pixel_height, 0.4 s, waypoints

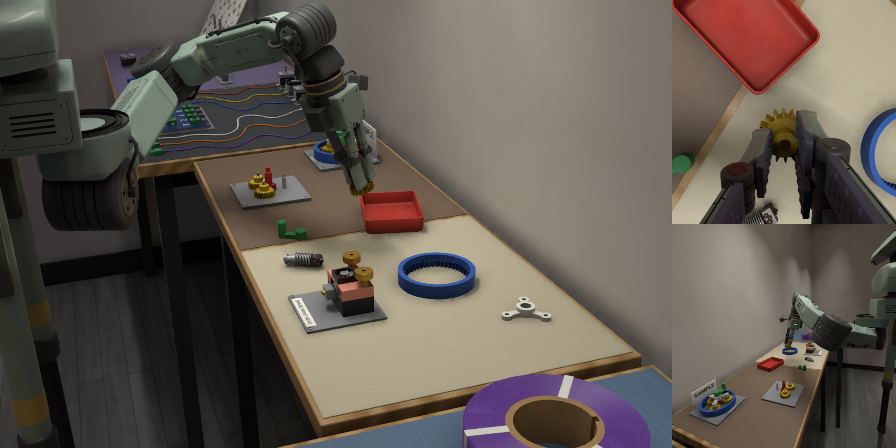R 15 467 1301, 28 96 10, 75 -15 -65, 16. Base. Camera 592, -2 39 92, 100 4 0

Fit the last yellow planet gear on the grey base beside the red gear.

R317147125512505508494 B500500500
